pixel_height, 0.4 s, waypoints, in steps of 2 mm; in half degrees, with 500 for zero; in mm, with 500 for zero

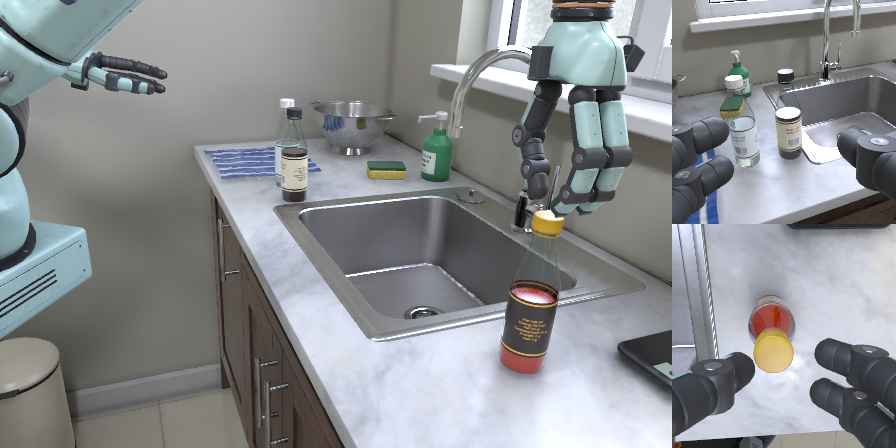R 253 194 585, 2 100 -7, 28 -7 -96, 39, tips 0 -32 177, 15 30 178, -15 30 178. L -378 185 1163, 97 23 6, 6 0 -100, 73, tips 0 49 177, 15 -47 178, -15 -48 178. Camera 1335, 1 39 92, 100 -3 0

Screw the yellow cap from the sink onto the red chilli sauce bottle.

R548202560501500500501t500499500i500500500m500500500 L149083575500500500501t500501500i500500500m500500500
